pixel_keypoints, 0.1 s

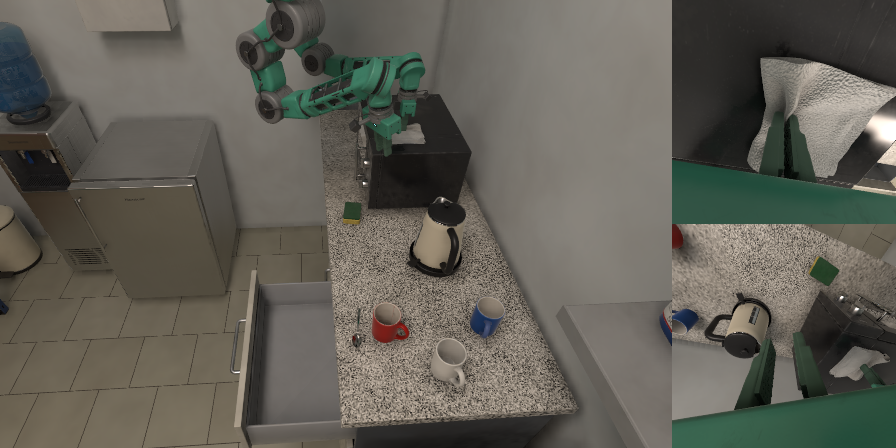R 143 -212 1189, 15 64 76, -58 -56 59, 24. L 253 -354 1525, -1 73 69, 4 69 -73, 4. Base. Camera 1953, 1 -73 -69

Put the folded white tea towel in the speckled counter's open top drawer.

R544342500 L569317502565362505565359499
